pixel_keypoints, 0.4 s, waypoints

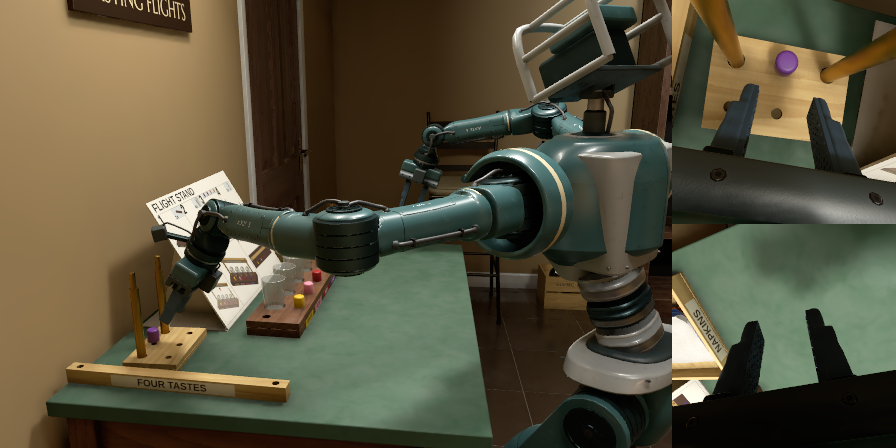R 214 -54 1617, -27 91 30, 93 33 -18, 35. L -300 160 1034, -49 81 31, 18 -26 95, 40. Base. Camera 488, -3 -97 -25

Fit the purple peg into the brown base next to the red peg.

R586412500 L355553503336620503320640503 B500500500
